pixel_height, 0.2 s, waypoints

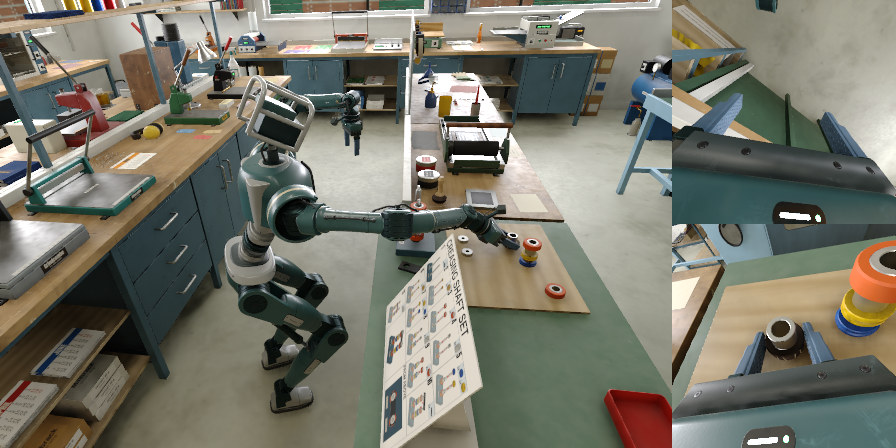R 558 781 1078, 84 54 4, 5 0 -100, 51. L 44 646 1623, 0 100 0, -31 0 95, 110. Base. Camera 807, -2 54 84, 100 4 0

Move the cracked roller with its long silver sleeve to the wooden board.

R510240025500500500488 L351147161 B500500500
